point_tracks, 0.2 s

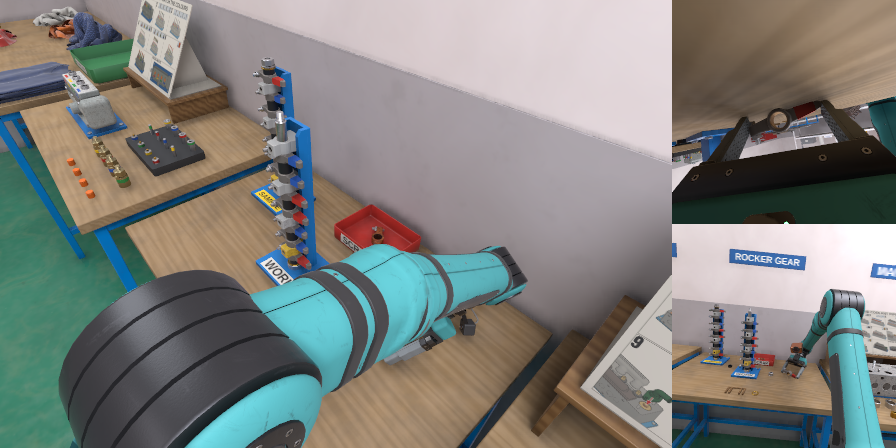R 91 205 710, -81 52 28, 15 64 -75, 97. Base. Camera 633, 0 -76 -65
0: (439.6, 302.2, 0.676)
1: (376.1, 306.5, 0.754)
2: (391.6, 360.0, 0.666)
base: (0.000, 0.000, 0.000)

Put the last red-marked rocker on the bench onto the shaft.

0: (436.1, 296.2, 0.664)
1: (376.3, 306.5, 0.746)
2: (391.4, 355.7, 0.665)
